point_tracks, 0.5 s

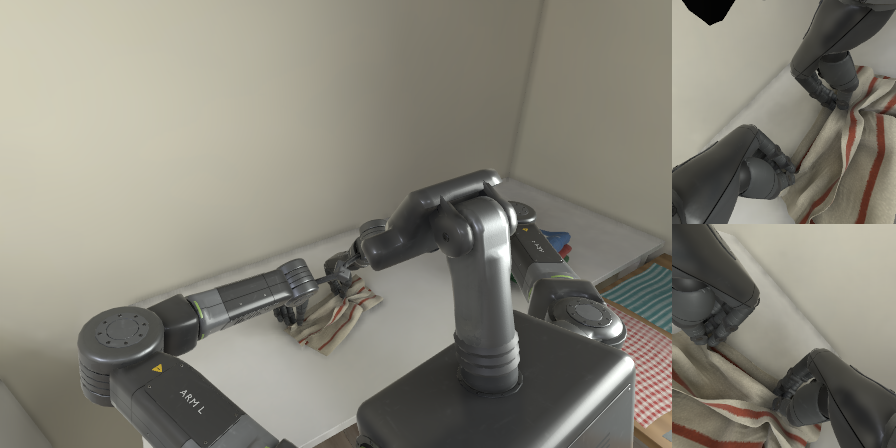R 9 174 978, 4 86 51, -74 -32 59, 0, tips 15 38 125, 21 51 125, 6 50 126, -12 47 122, -28 49 109. L -88 223 903, 5 86 52, 34 47 -81, 0, tips 15 -40 125, 22 -51 126, 2 -48 125, -13 -47 122, -27 -49 109. Base. Camera 675, -5 -86 -51
0: (336.9, 252.5, 0.916)
1: (341.6, 292.4, 0.972)
2: (335.8, 289.1, 0.984)
3: (0.015, 0.038, 0.125)
4: (0.021, 0.051, 0.125)
5: (0.006, 0.050, 0.126)
6: (-0.012, 0.047, 0.122)
7: (-0.028, 0.049, 0.109)
10: (292.4, 277.5, 0.842)
11: (298.9, 320.0, 0.895)
12: (296.7, 314.3, 0.912)
13: (0.015, -0.040, 0.125)
14: (0.022, -0.051, 0.126)
15: (0.002, -0.048, 0.125)
16: (-0.013, -0.047, 0.122)
17: (-0.027, -0.049, 0.109)
base: (0.000, 0.000, 0.000)

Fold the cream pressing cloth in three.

0: (336.7, 253.5, 0.918)
1: (341.7, 293.1, 0.974)
2: (335.9, 289.8, 0.986)
3: (0.020, 0.075, 0.105)
4: (0.019, 0.032, 0.115)
5: (0.005, 0.038, 0.120)
10: (292.2, 278.3, 0.844)
11: (298.7, 320.7, 0.897)
12: (296.5, 315.0, 0.914)
13: (0.020, -0.078, 0.104)
14: (0.018, -0.028, 0.114)
15: (0.005, -0.039, 0.120)
